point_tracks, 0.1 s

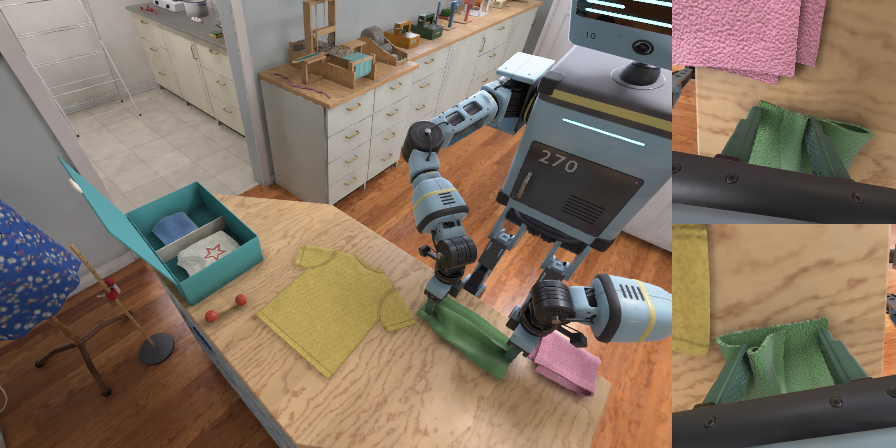R 279 214 924, -1 71 70, 69 -50 51, 68. L 442 310 826, 0 72 70, -70 50 -51, 47. Base. Camera 818, 0 -71 -70
0: (446.0, 274.0, 0.839)
1: (426.8, 310.1, 0.901)
2: (443.9, 290.5, 0.946)
10: (533.1, 323.5, 0.743)
11: (507.2, 357.4, 0.809)
12: (518.6, 338.9, 0.843)
base: (0.000, 0.000, 0.000)

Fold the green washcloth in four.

0: (446.3, 273.7, 0.838)
1: (427.2, 309.8, 0.900)
2: (444.2, 290.0, 0.945)
10: (533.3, 323.2, 0.741)
11: (507.5, 357.1, 0.808)
12: (518.9, 338.5, 0.842)
